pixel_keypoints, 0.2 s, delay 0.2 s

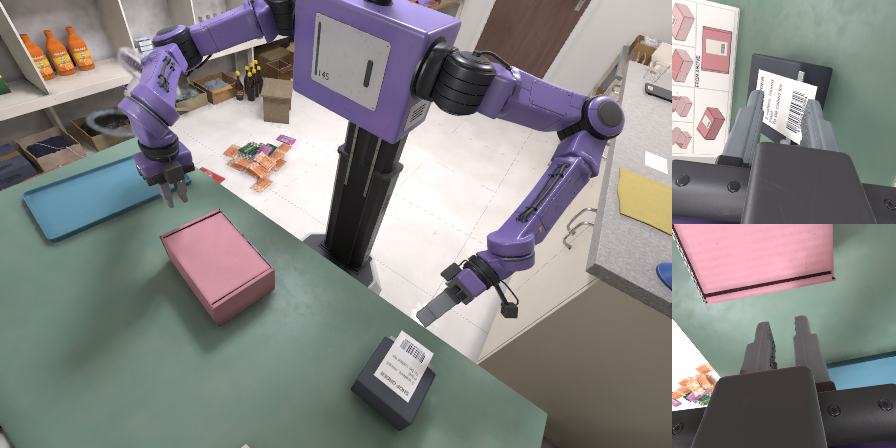R -361 -59 709, -16 67 73, -71 44 -55, 21. L 177 184 627, -75 65 11, 28 16 95, 36. Base. Camera 1502, 14 -65 -74

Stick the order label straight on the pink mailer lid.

R327393499348454499331465499 L661592556618651513623649516 B500500500
